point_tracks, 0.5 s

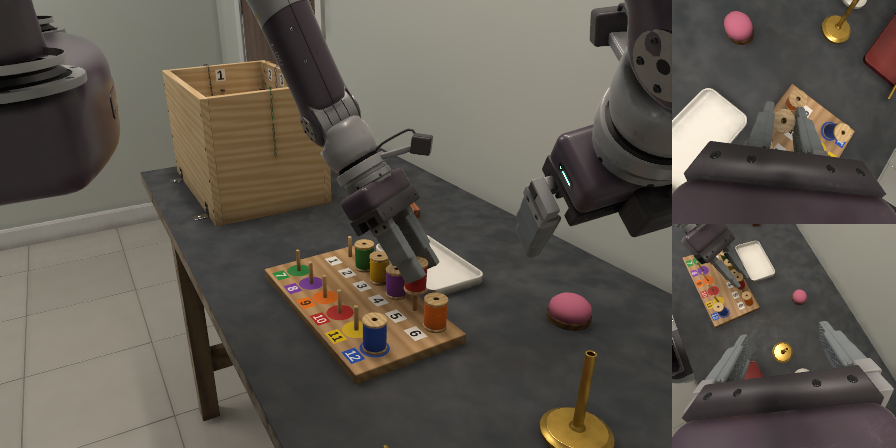R 210 -4 470, 13 38 91, 96 -29 -1, 94. L 107 54 735, 51 86 1, -57 35 -74, 29. Camera 441, -3 -91 -41
0: (642.5, 143.3, 0.360)
1: (523.2, 237.8, 0.471)
2: (656.1, 197.4, 0.469)
10: (370.5, 184.7, 0.734)
11: (409.2, 272.3, 0.717)
12: (426.6, 257.0, 0.754)

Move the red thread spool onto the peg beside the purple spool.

0: (642.8, 143.7, 0.360)
1: (523.6, 238.2, 0.471)
2: (656.5, 197.8, 0.469)
10: (370.6, 193.8, 0.740)
11: (411.0, 279.2, 0.727)
12: (424.8, 266.8, 0.756)
